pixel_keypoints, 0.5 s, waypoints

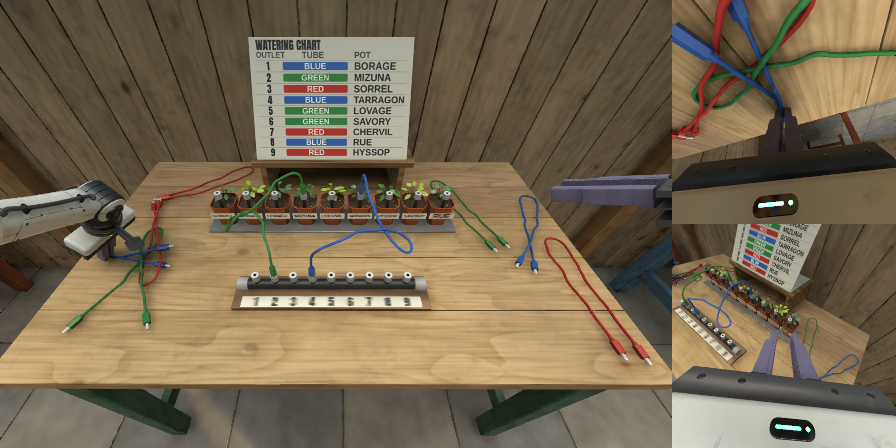R 380 -55 461, -45 -11 89, 84 -39 38, 24. L -586 76 711, -54 46 71, -30 68 -67, 5. Base. Head 0 45. Camera 576, 0 -70 -71

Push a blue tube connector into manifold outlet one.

R839448501 L266512499266548503272540496 B500500500
